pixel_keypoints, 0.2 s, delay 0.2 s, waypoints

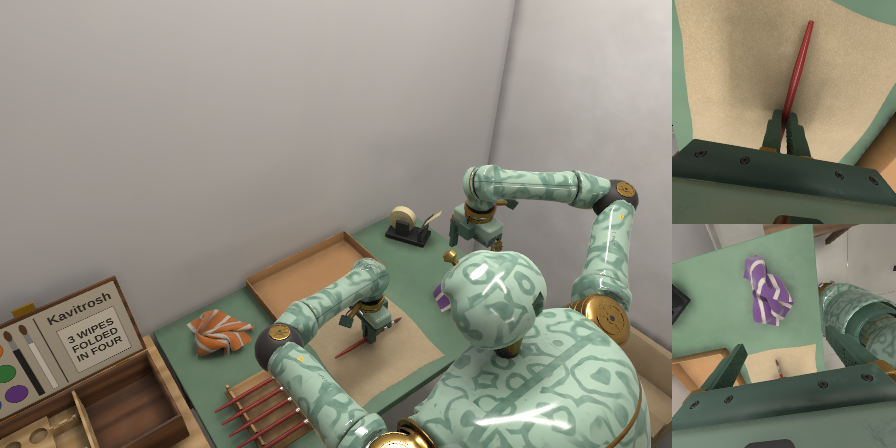R 326 74 1286, 3 77 63, 58 51 -64, 110. L 83 278 1330, 4 77 64, -58 -50 64, 9. Base. Camera 1087, -4 -77 -64

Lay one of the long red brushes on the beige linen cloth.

R641486500614523500654567500 L532619502530663500535671504 B500500500
